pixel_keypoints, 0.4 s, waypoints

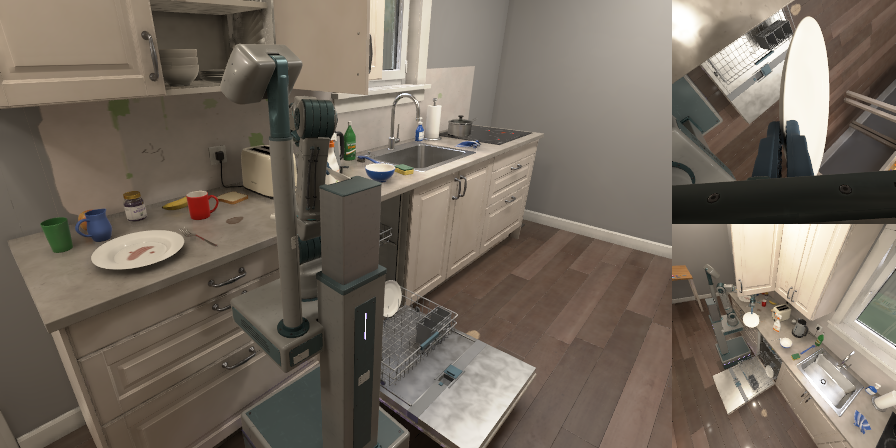R -29 -195 1405, 59 71 40, 75 -66 7, 4. Base. Camera 1508, -1 -91 -40

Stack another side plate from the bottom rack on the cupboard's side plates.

R435335424460371444462367444 B500500500
